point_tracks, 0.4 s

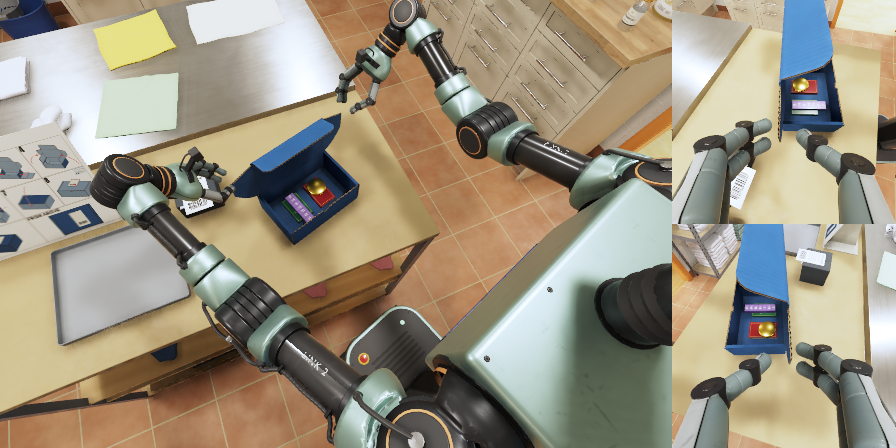R 34 -321 864, -55 64 54, -64 -73 22, 26, tips 0 -22 146, 12 21 147, -12 21 146. L -261 -96 758, 43 -11 89, 64 73 -22, 26, tips 0 22 146, 12 -21 146, -12 -21 147. Base. Camera 1780, 2 -41 -91
0: (375.7, 60.2, 0.799)
1: (353.5, 107.2, 0.859)
2: (342.1, 95.8, 0.869)
3: (0.000, -0.022, 0.146)
4: (0.012, 0.021, 0.147)
5: (-0.012, 0.021, 0.146)
10: (177.9, 181.3, 0.651)
11: (228.2, 188.6, 0.753)
12: (217.0, 174.5, 0.763)
13: (0.000, 0.022, 0.146)
14: (0.012, -0.021, 0.146)
15: (-0.012, -0.021, 0.147)
base: (0.000, 0.000, 0.000)

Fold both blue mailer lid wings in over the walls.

0: (368.2, 66.2, 0.811)
1: (348.2, 112.1, 0.877)
2: (337.0, 100.7, 0.887)
3: (0.000, -0.023, 0.146)
4: (0.012, 0.022, 0.147)
10: (186.3, 180.0, 0.669)
11: (232.1, 188.6, 0.775)
12: (220.6, 175.2, 0.785)
14: (0.012, -0.022, 0.146)
15: (-0.012, -0.021, 0.146)
